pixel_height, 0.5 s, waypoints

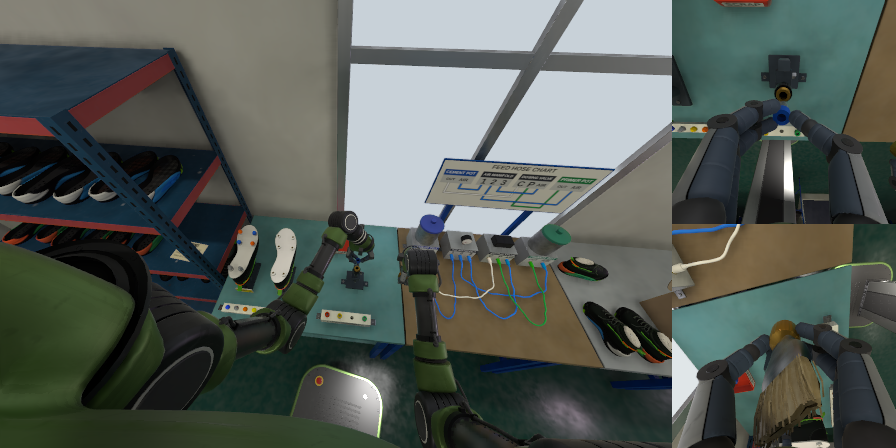R 253 783 365, 0 100 0, -24 0 -97, 25, tips 0 -22 145, 12 21 146, -12 20 146. L 90 790 433, -1 100 0, 98 1 -18, 10, tips 0 14 145, 12 -13 147, -12 -14 147. Base. Camera 1023, 0 79 61, 100 0 0

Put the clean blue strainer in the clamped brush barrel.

R403274240500500500485t500516495i500487496m500490497 L358260219500500500490t500491497i500509496m500509496 B500500500
